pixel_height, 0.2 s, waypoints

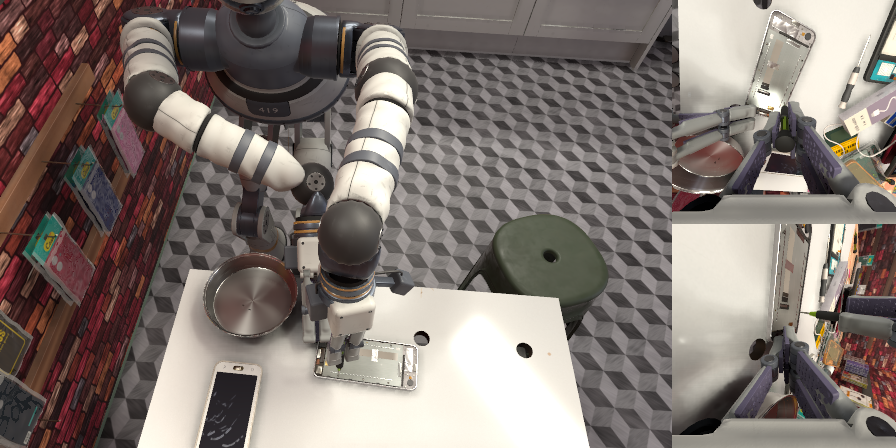R -15 722 314, 5 55 -83, 4 -83 -55, 0. L 20 656 264, -2 99 -15, 25 -14 -96, 10. Camera 745, 2 81 59, 100 -2 0

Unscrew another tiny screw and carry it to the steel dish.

R316332019501500500500 L339347085501442509490
